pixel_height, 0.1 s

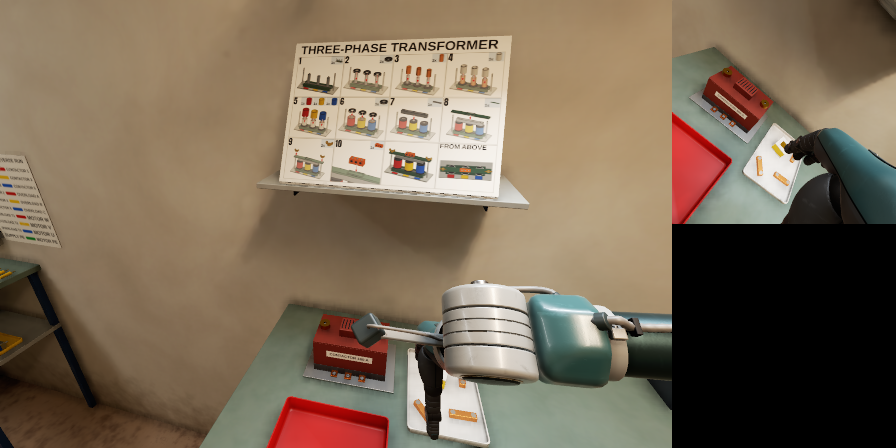R 129 389 311, 0 100 0, 15 0 99, 96, tips 15 -12 123, 21 106 124, 4 106 125, -13 107 122, -28 104 102. Base. Head -3 24. Camera 654, 0 40 92, 100 0 0

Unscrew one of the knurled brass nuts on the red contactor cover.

R427386265t500500500i500500500r500500500l500500500 B544536488
